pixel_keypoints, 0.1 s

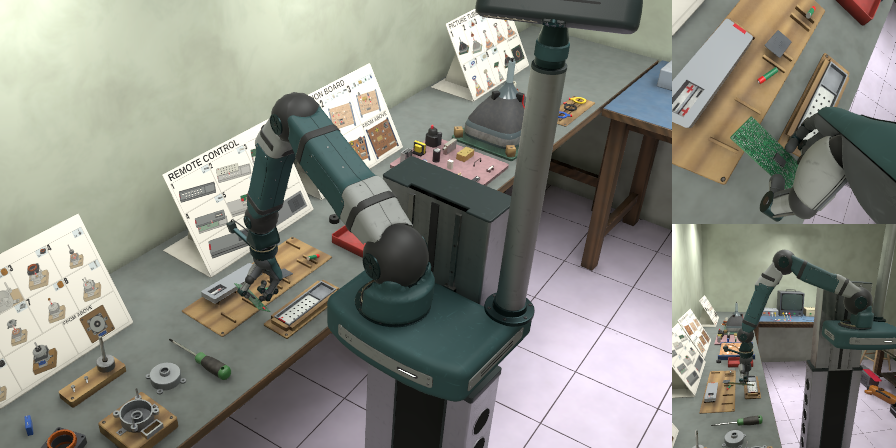R -201 186 1993, -46 88 13, 64 23 73, 21, tips 17 22 106, 17 71 108, 6 45 65. Base. Camera 1369, 1 -82 -57

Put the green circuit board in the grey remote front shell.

R442555492414615500422620491t500502499i501496499m500500500 B500500500
